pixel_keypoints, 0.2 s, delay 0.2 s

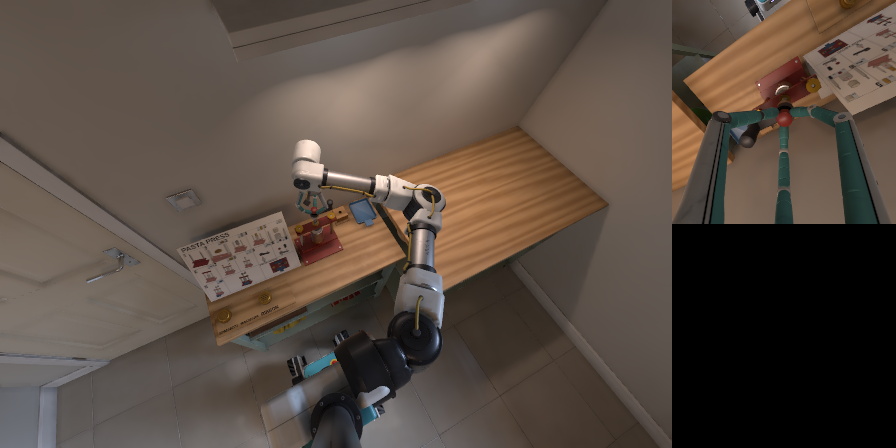R -84 -54 1047, 1 49 87, -82 -49 28, 19, tips 0 -16 199, 14 8 199, -14 8 199. Camera 1212, 0 -49 -87

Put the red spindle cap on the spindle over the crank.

R475450499482482498472473501t500495500i504502500m495503500
